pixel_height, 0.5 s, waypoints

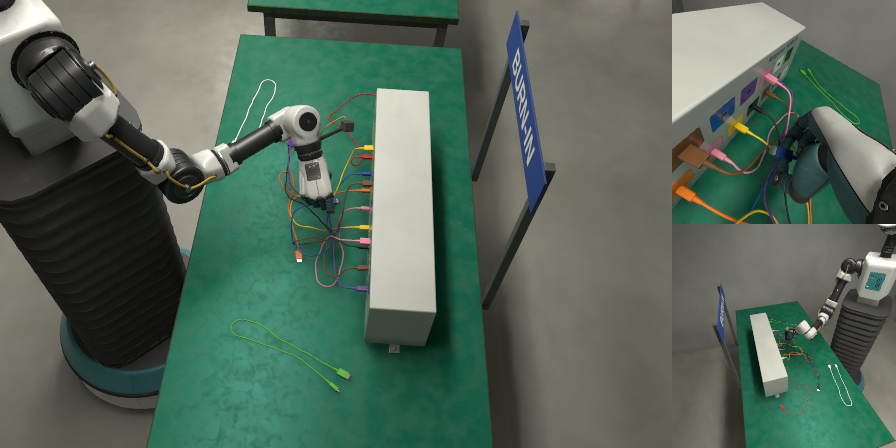R 28 1244 930, 28 96 2, 5 0 -100, 4, tips 16 32 107, 18 57 109, 7 45 63, -10 43 55, -22 42 51. Base. Camera 1344, 3 82 57, 100 -3 0

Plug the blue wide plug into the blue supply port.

R340204100500512500496t500506495i503487492m500500500r500500500l500500500 B500500500
